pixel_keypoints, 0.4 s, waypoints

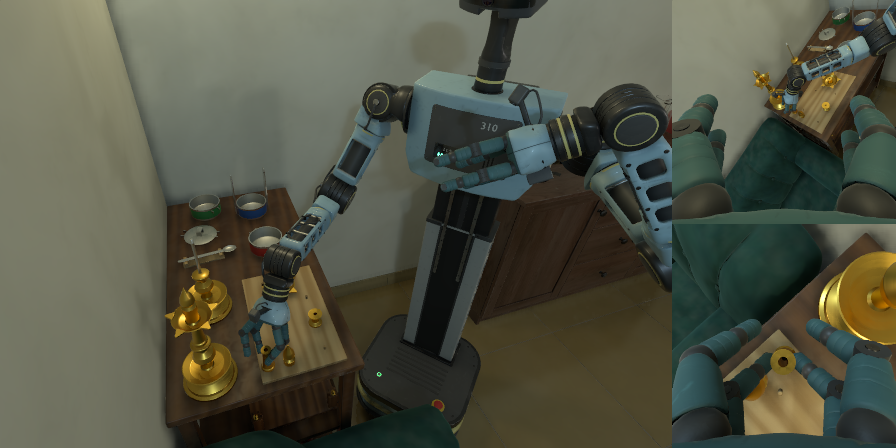R -170 297 891, -23 97 11, -92 -25 30, 38, tips 19 -27 131, 19 27 131, -19 14 132, -19 -15 132. L 190 -80 603, -82 25 52, 51 -11 85, 112, tips 19 66 131, 19 -66 131, -19 -66 131, -19 66 131. Base. Camera 867, 2 -80 -60

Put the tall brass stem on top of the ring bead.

R431580462432664461407649464t500500500i500500501m500489496r500510497 L703382501629423500609422500 B500500500
